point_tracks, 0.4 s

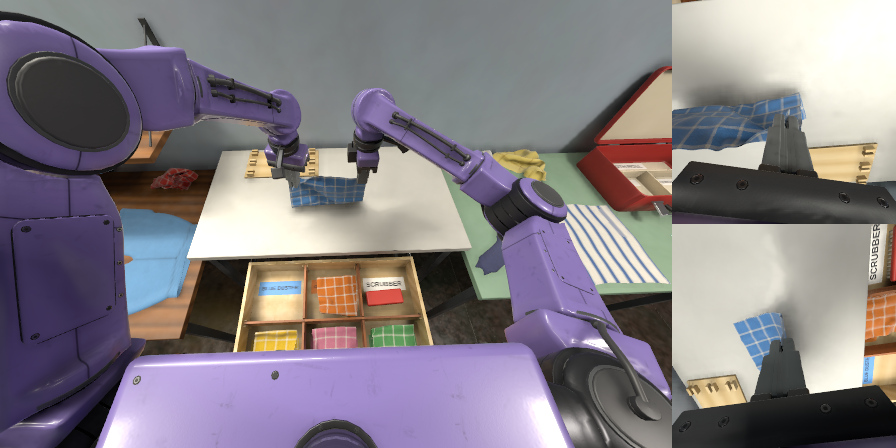R 75 -130 639, 0 48 88, 3 87 -48, 2. L -118 -120 632, 0 48 87, -97 -21 11, 2. Base. Camera 749, 0 -53 -85
0: (366.3, 144.0, 0.534)
1: (360.8, 174.4, 0.644)
2: (361.5, 180.4, 0.634)
10: (285.0, 147.4, 0.527)
11: (289.4, 179.8, 0.634)
12: (296.9, 181.3, 0.631)
base: (0.000, 0.000, 0.000)

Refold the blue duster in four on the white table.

0: (365.3, 170.2, 0.561)
1: (360.4, 197.6, 0.667)
2: (361.3, 204.2, 0.653)
10: (288.1, 173.8, 0.554)
11: (291.4, 203.5, 0.655)
12: (299.1, 205.0, 0.652)
